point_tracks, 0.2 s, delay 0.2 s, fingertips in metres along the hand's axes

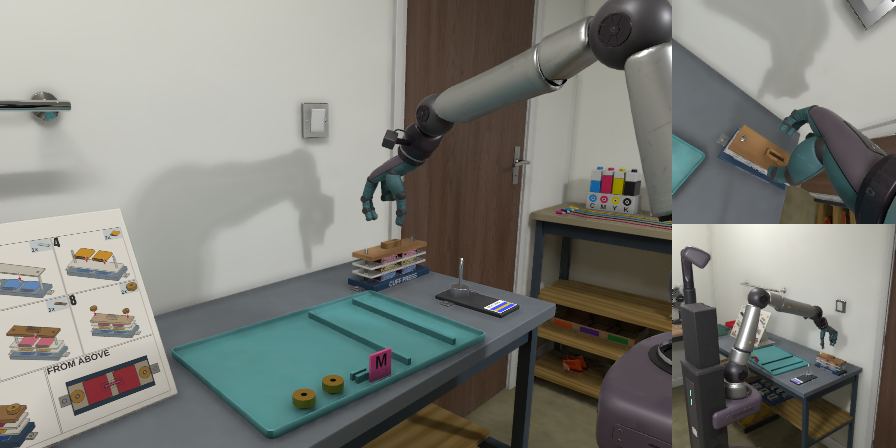R 102 -16 1087, 3 97 24, -70 -16 70, 59, tips 15 10 124, 24 84 125, 6 84 126, -10 40 66, -22 39 59. Base. Camera 355, 0 -98 -21
0: (383.8, 157.7, 1.058)
1: (398.9, 218.4, 1.060)
2: (370.0, 212.8, 1.115)
3 thumb: (0.015, 0.010, 0.124)
4 index: (0.024, 0.084, 0.125)
5 middle: (0.006, 0.084, 0.126)
6 ring: (-0.010, 0.040, 0.066)
7 little: (-0.022, 0.039, 0.059)
base: (0.000, 0.000, 0.000)

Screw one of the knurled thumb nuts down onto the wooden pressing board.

0: (370.0, 143.9, 0.961)
1: (386.4, 210.8, 0.961)
2: (355.3, 205.2, 1.017)
7 little: (-0.021, 0.039, 0.060)
